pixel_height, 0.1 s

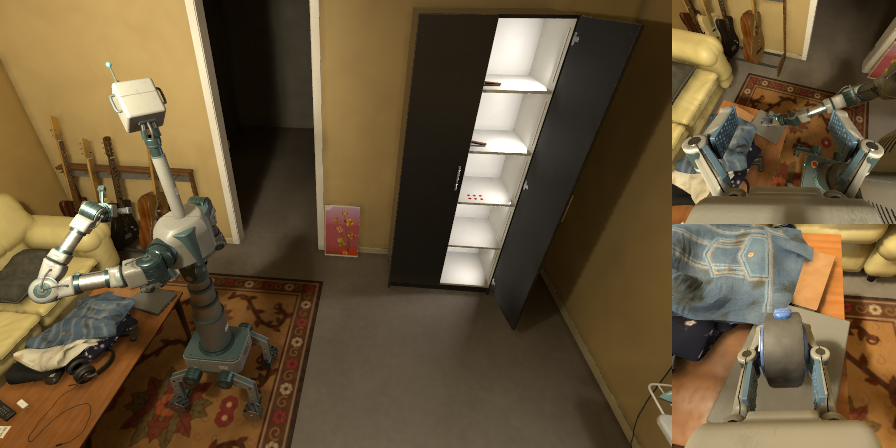R -1141 1538 1565, -85 53 -4, -4 0 100, 31. L -972 862 1356, -15 52 84, 99 4 15, 96. Base. Camera 1660, 0 57 82, 100 0 0

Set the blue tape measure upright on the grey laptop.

R145288112500500500469 L116210797
